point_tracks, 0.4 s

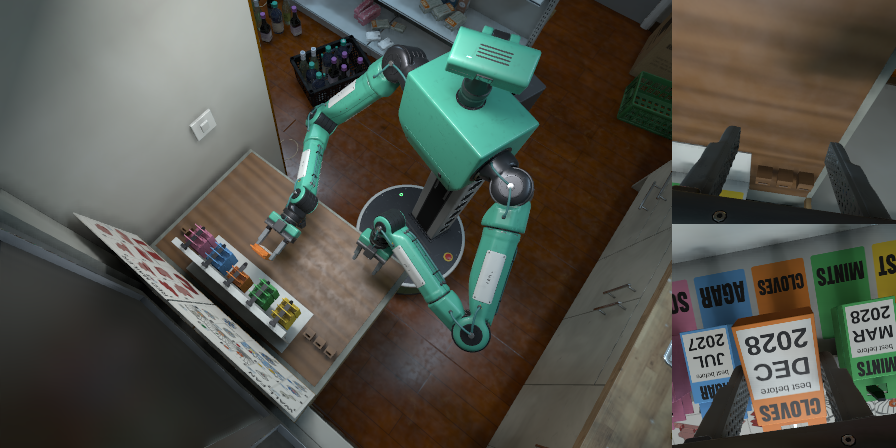R -231 88 1329, -61 79 -5, 78 59 -22, 55. L 97 129 1342, -29 63 72, 77 60 -22, 70. Base. Camera 1441, 1 -36 -93
0: (286.6, 220.7, 1.334)
1: (255.4, 243.0, 1.337)
2: (272.5, 256.9, 1.321)
10: (377.7, 240.4, 1.256)
11: (375.4, 271.0, 1.332)
12: (353.8, 254.0, 1.352)
base: (0.000, 0.000, 0.000)

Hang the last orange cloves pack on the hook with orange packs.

0: (279.1, 234.5, 1.339)
1: (245.7, 255.1, 1.314)
2: (262.3, 269.0, 1.298)
10: (377.4, 240.6, 1.256)
11: (375.3, 271.1, 1.332)
12: (353.6, 254.2, 1.352)
